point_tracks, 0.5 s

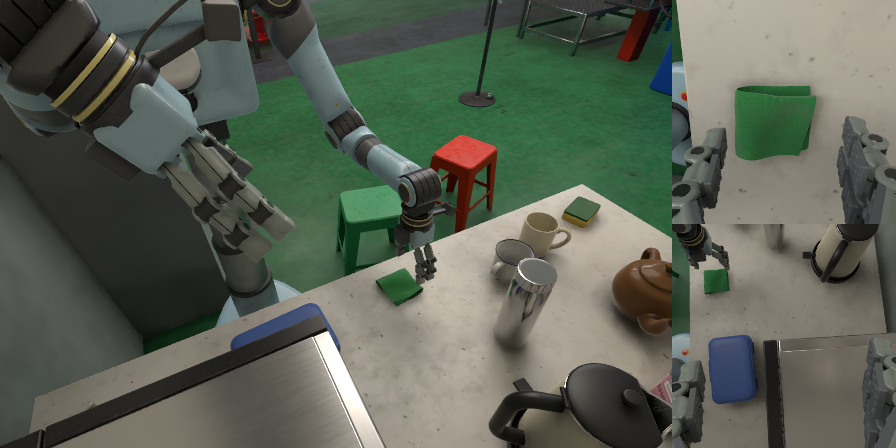R -74 -20 365, 57 50 66, 37 56 -74, 104. L 180 99 895, 7 74 67, 46 57 -68, 80. Camera 768, -7 -74 -67
0: (147.9, 118.3, 0.286)
1: (246.3, 172.9, 0.411)
2: (275.0, 240.6, 0.319)
10: (414.8, 227.5, 0.815)
11: (424.2, 278.7, 0.861)
12: (398.9, 251.6, 0.929)

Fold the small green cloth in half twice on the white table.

done
